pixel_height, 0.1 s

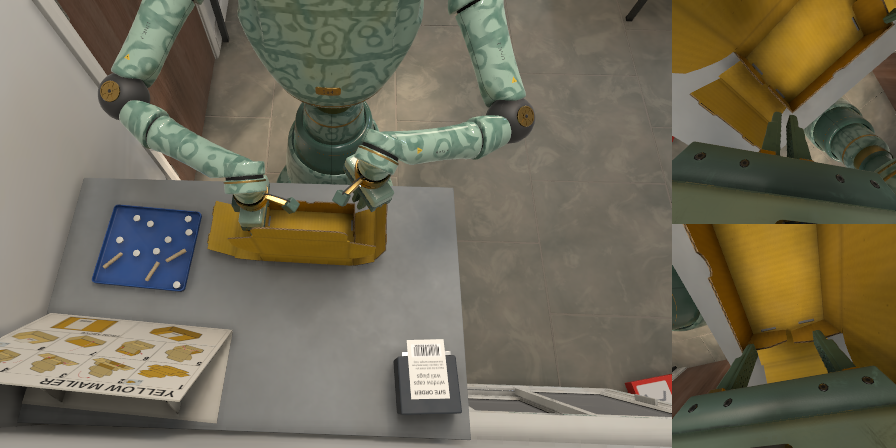R -177 956 395, 0 100 -1, -5 -1 -100, 78. L 45 900 418, -13 99 0, -52 -7 85, 9. Base. Camera 1029, -1 93 37, 100 1 0

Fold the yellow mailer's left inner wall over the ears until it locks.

R262221066500500500500 L369202138503481497501 B500500500
